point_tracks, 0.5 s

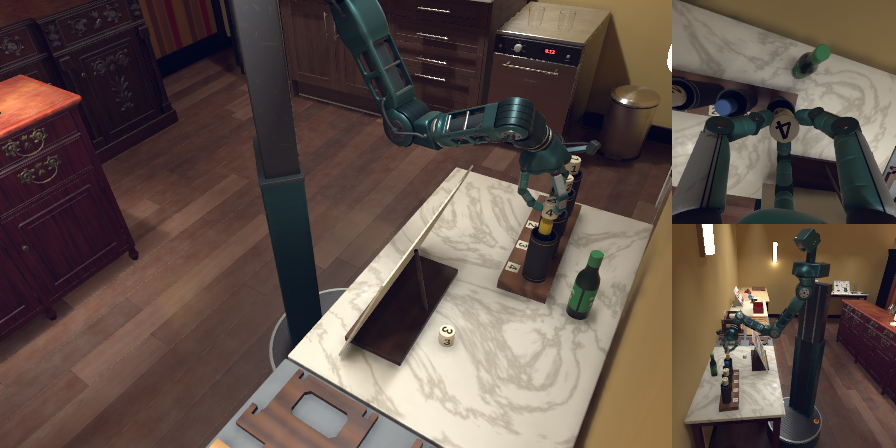R 463 -44 1103, 32 83 46, -74 52 -43, 30, tips 0 -23 152, 20 12 152, -20 11 152. Base. Camera 946, -7 -77 -64
0: (542.7, 153.0, 1.048)
1: (556.5, 197.0, 1.114)
2: (543.5, 208.6, 1.092)
3: (0.000, -0.023, 0.152)
4: (0.020, 0.012, 0.152)
5: (-0.020, 0.011, 0.152)
base: (0.000, 0.000, 0.000)

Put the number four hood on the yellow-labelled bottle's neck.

0: (540.7, 162.6, 1.060)
1: (551.4, 207.0, 1.125)
2: (542.6, 215.0, 1.110)
3: (0.000, -0.017, 0.150)
4: (0.014, 0.007, 0.150)
5: (-0.013, 0.005, 0.148)
